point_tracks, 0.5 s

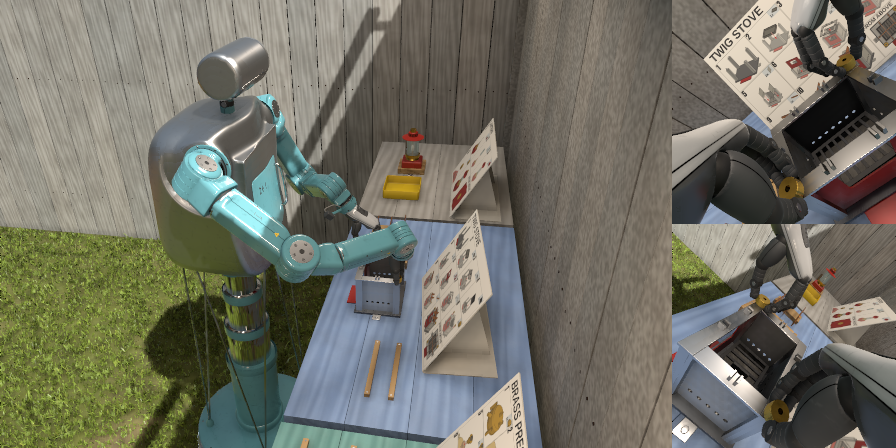R 176 153 1609, 3 87 49, 21 -49 85, 18, tips 15 31 124, 24 64 125, 6 64 124. L 95 68 1761, 3 87 50, -99 -3 10, 20, tips 15 -29 124, 24 -64 125, 6 -64 125. Base. Camera 1073, -3 -87 -50
0: (397.5, 240.7, 1.550)
1: (395.7, 280.5, 1.592)
2: (397.2, 272.9, 1.625)
3: (0.015, 0.031, 0.124)
4: (0.024, 0.064, 0.125)
5: (0.006, 0.064, 0.124)
10: (365.3, 211.3, 1.701)
11: (358.9, 244.7, 1.763)
12: (371.8, 245.1, 1.759)
13: (0.015, -0.029, 0.124)
14: (0.024, -0.064, 0.125)
15: (0.006, -0.064, 0.125)
base: (0.000, 0.000, 0.000)

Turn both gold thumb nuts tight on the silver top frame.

0: (397.6, 240.3, 1.550)
1: (392.7, 277.1, 1.606)
2: (399.8, 275.2, 1.613)
3: (0.016, 0.044, 0.120)
4: (0.023, 0.058, 0.123)
5: (0.006, 0.058, 0.122)
10: (365.0, 211.0, 1.702)
11: (363.3, 243.0, 1.770)
12: (367.1, 246.3, 1.753)
13: (0.016, -0.044, 0.119)
14: (0.023, -0.057, 0.123)
15: (0.006, -0.057, 0.122)
